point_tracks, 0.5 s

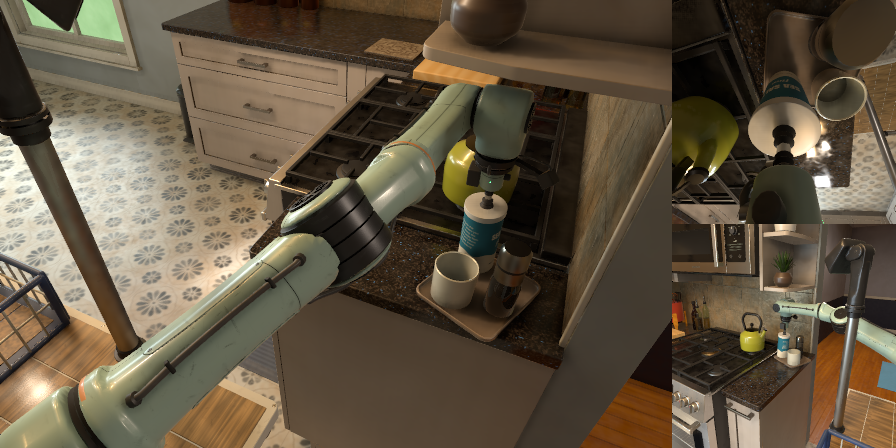R 281 -31 863, 7 73 68, -42 64 -64, 0. Camera 691, 0 -77 -63
0: (495.7, 153.4, 0.781)
1: (486.3, 203.4, 0.869)
2: (484.0, 210.0, 0.856)

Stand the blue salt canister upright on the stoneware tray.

0: (508.3, 158.8, 0.768)
1: (497.5, 209.0, 0.856)
2: (495.4, 215.8, 0.843)
